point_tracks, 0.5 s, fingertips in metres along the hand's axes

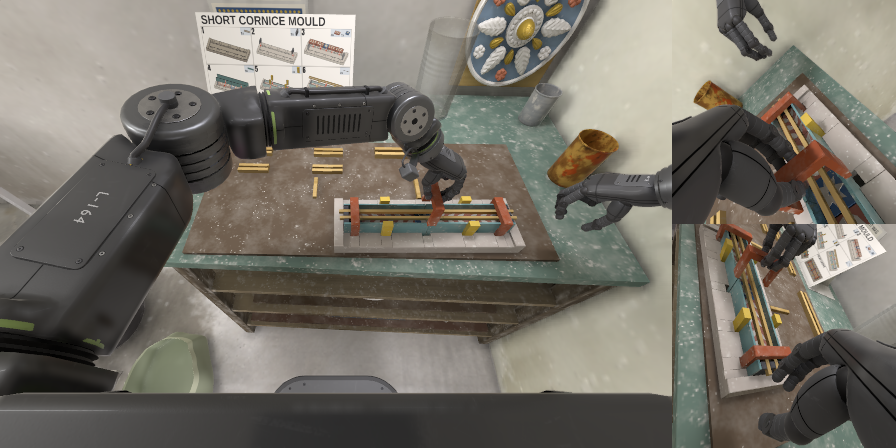R 427 -9 499, 0 56 83, -70 -59 40, 29, tips 12 18 105, 20 60 105, 5 60 105, -8 34 55, -18 34 49. L 197 -56 546, 1 55 84, -100 1 1, 13, tips 13 -26 104, 20 -51 105, 6 -51 105, -9 -35 47, -18 -35 43. Base. Head 0 56. Camera 1292, 0 -56 -83
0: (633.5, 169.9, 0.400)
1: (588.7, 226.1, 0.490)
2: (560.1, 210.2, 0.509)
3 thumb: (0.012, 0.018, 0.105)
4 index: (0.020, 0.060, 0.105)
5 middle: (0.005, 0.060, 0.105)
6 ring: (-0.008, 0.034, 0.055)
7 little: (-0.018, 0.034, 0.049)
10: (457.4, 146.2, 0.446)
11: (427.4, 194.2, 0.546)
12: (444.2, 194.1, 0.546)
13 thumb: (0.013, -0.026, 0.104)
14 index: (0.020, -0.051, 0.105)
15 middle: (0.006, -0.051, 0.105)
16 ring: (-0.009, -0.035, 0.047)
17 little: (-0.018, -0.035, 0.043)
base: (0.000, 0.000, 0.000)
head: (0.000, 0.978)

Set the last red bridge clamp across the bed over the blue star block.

0: (633.5, 169.7, 0.400)
1: (588.9, 226.1, 0.489)
2: (559.9, 210.0, 0.509)
4 index: (0.020, 0.059, 0.105)
6 ring: (-0.009, 0.034, 0.055)
10: (455.9, 148.8, 0.450)
11: (429.8, 195.9, 0.551)
12: (440.2, 195.8, 0.550)
13 thumb: (0.014, -0.043, 0.097)
14 index: (0.019, -0.042, 0.102)
15 middle: (0.005, -0.042, 0.101)
16 ring: (-0.008, -0.035, 0.047)
head: (0.001, 0.977)
